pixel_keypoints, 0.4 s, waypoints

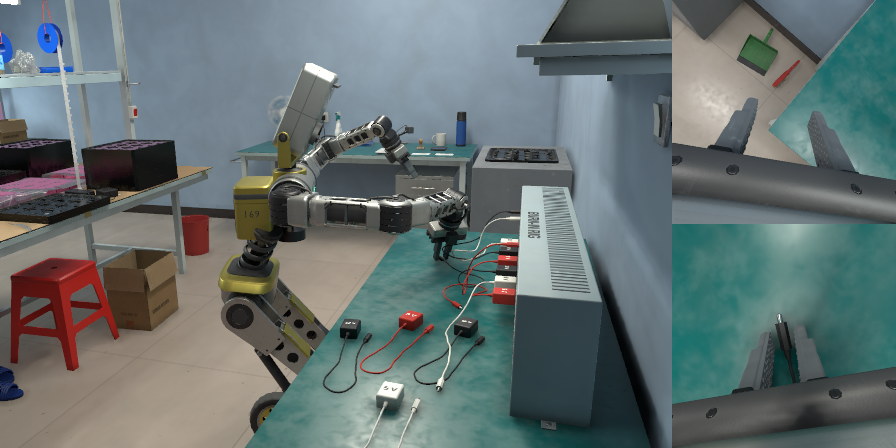R 327 98 1806, -8 80 59, 96 -9 26, 22. L 276 -185 2118, 56 76 32, 19 26 -95, 54. Base. Camera 605, -3 -96 -27

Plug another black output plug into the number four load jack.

R611500501600546502606545499 B500500500
